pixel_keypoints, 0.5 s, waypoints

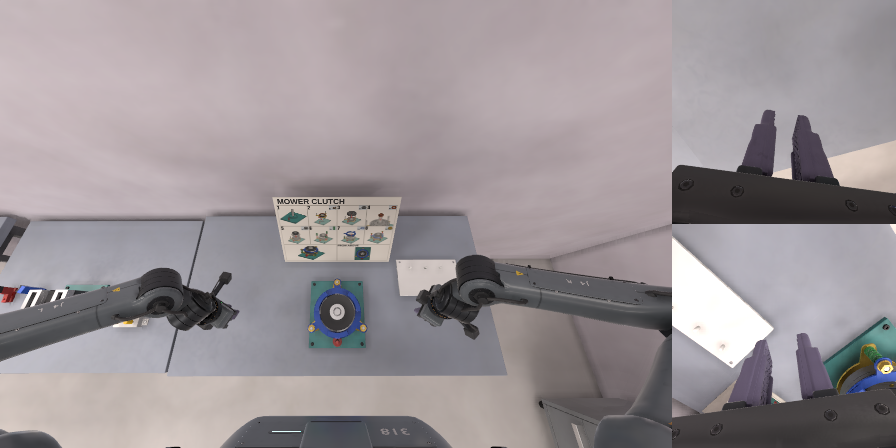R 262 250 678, 0 39 92, -56 76 -32, 28. L -326 271 692, 0 39 92, 87 46 -20, 20. Base. Head 0 67. Camera 901, 0 -39 -92

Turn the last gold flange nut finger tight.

R617627509601618507595639507 L374627500399634500389624500 B500500500
